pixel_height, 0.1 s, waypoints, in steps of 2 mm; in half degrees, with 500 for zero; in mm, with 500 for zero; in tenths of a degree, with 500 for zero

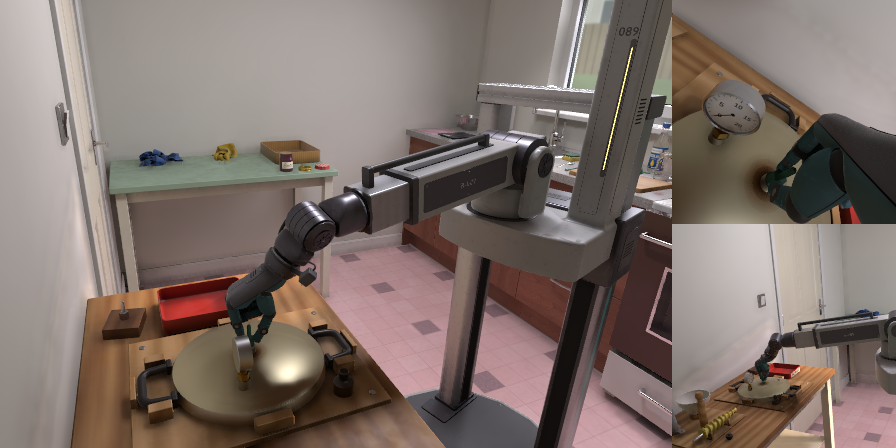R -140 482 706, 1 100 1, -98 1 -18, 0, tips 15 36 121, 16 62 122, 7 32 73, -8 28 67, -17 30 58. Base. Camera 1413, 1 35 94, 100 -3 0

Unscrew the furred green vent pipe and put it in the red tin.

R248335465499404500501t502521491i503480494m500501497r500500498l500500499 B500499500
